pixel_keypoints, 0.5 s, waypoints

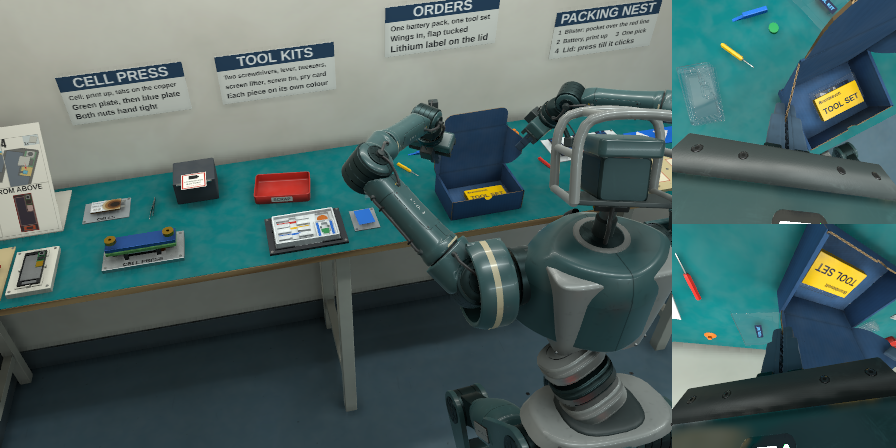R 504 -215 1703, -32 45 83, -68 51 -53, 1. L 265 -176 1673, 25 35 90, 90 26 -35, 1. Base. Camera 1119, -5 -76 -65

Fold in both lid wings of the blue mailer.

R699350488682382494673386495 L610370494612401499600401496 B500500500
